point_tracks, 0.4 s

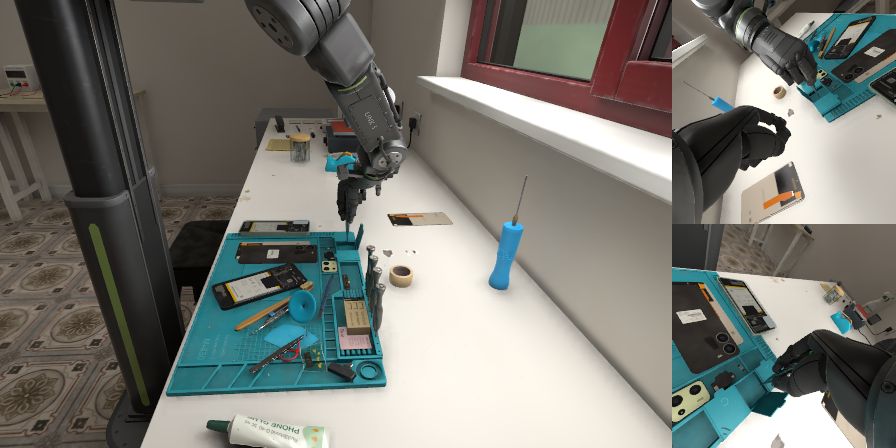R 26 -16 810, -5 91 41, -41 -39 82, 3, tips 12 32 104, 20 47 106, 5 48 105, -8 34 52, -18 34 47. L 100 -97 926, -8 89 45, -19 -46 87, 0, tips 28 -65 79, 24 -89 104, 5 -33 54, -8 -32 49, -18 -31 46. Base. Camera 1180, 2 -89 -45
0: (350.7, 160.9, 0.761)
1: (349.5, 217.7, 0.800)
2: (344.8, 213.7, 0.819)
3: (0.012, 0.032, 0.104)
4: (0.020, 0.047, 0.106)
5: (0.005, 0.048, 0.105)
6: (-0.008, 0.034, 0.052)
7: (-0.018, 0.034, 0.047)
10: (382.5, 134.6, 0.872)
11: (374.8, 181.8, 0.935)
12: (377.1, 184.8, 0.917)
13: (0.028, -0.065, 0.079)
14: (0.024, -0.089, 0.104)
15: (0.005, -0.033, 0.054)
16: (-0.008, -0.032, 0.049)
17: (-0.018, -0.031, 0.046)
base: (0.000, 0.000, 0.000)

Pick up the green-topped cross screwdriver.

0: (350.3, 163.4, 0.763)
1: (348.8, 219.6, 0.804)
2: (344.7, 216.1, 0.820)
3: (0.012, 0.036, 0.103)
4: (0.020, 0.045, 0.106)
5: (0.005, 0.046, 0.105)
6: (-0.008, 0.035, 0.052)
10: (382.5, 134.6, 0.872)
11: (374.8, 181.8, 0.935)
12: (377.0, 184.8, 0.917)
14: (0.024, -0.092, 0.102)
